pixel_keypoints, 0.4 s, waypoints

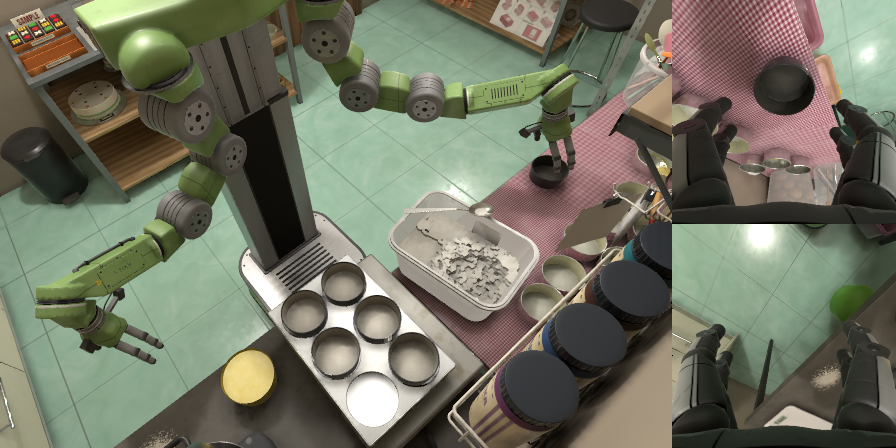R -494 287 992, 9 57 82, 97 15 -21, 126, tips 18 -74 147, 18 74 147, -18 74 147, -18 -74 147. L 622 -209 1200, 38 50 78, -13 -81 58, 117, tips 19 66 147, 18 -66 147, -18 -67 147, -18 66 147. Base. Camera 1032, -8 -57 -82

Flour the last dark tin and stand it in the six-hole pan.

R265651500i500500500m500500500r500500500 L717346505707365503726412507t500500500i500500500m500500500r500500500 B500500500
